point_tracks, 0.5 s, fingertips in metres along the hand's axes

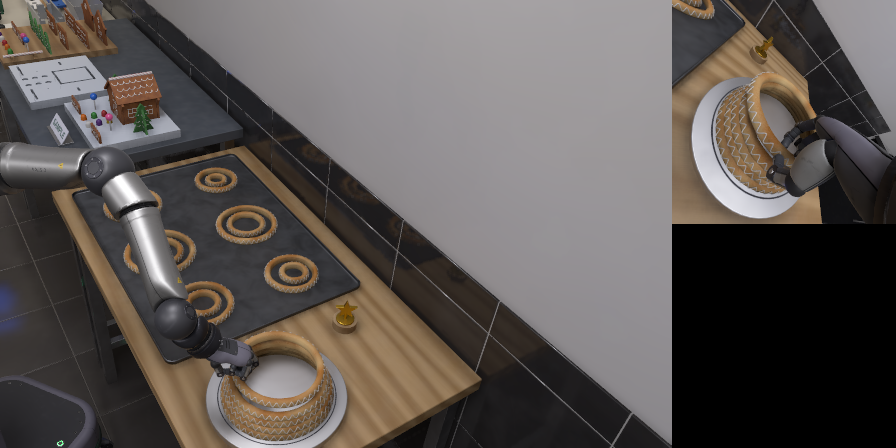R -191 288 1169, -8 80 60, 98 -4 18, 3, tips 16 29 90, 17 52 91, 5 37 52, -8 37 47. Base. Camera 1022, 9 -80 -60
0: (233.4, 331.4, 1.097)
1: (228.3, 375.5, 1.167)
2: (240.7, 374.5, 1.171)
3 thumb: (0.016, 0.029, 0.090)
4 index: (0.017, 0.052, 0.091)
5 middle: (0.005, 0.037, 0.052)
6 ring: (-0.008, 0.037, 0.047)
base: (0.000, 0.000, 0.000)

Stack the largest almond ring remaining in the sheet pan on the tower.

0: (233.2, 340.3, 1.088)
1: (228.8, 384.5, 1.158)
2: (239.5, 382.9, 1.163)
3 thumb: (0.018, 0.040, 0.086)
4 index: (0.018, 0.040, 0.083)
